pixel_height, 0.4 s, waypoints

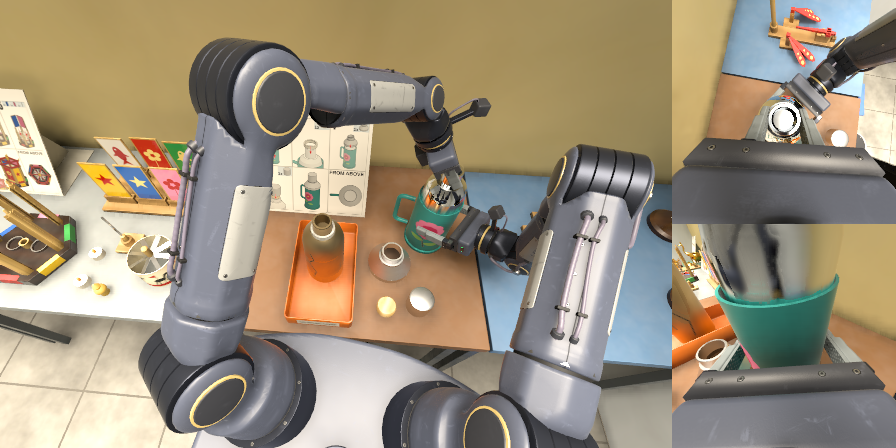R 248 693 454, -73 27 63, 65 0 76, 103. L 251 533 456, 53 85 1, 1 0 -100, 40. Base. Head 13 58. Camera 798, 0 85 53, 100 0 0

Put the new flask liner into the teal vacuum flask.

R432215105499502500490 L448183234499501500490 B500499500 E499499
